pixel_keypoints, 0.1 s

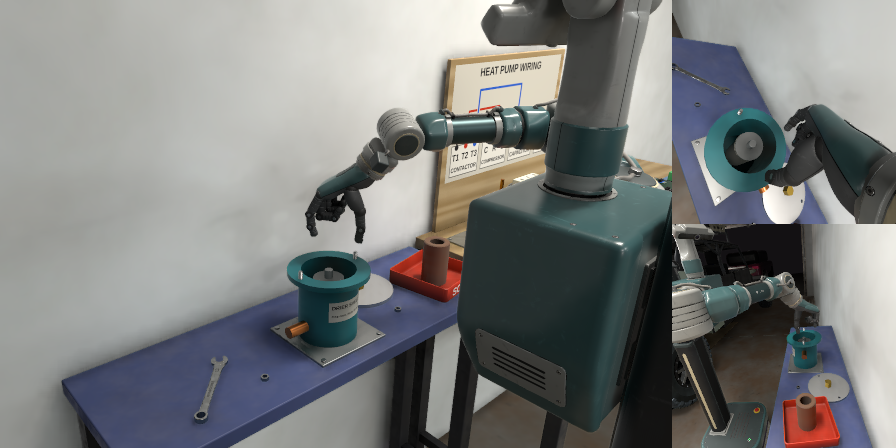R -2 18 1097, -4 93 37, -97 -12 19, 48, tips 15 2 124, 15 87 123, 7 43 75, -10 40 66, -21 39 60. Camera 1407, 2 -93 -38

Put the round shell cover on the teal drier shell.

R510418546521508549494505540t500511486i501489484m500500500r500500499l500500499
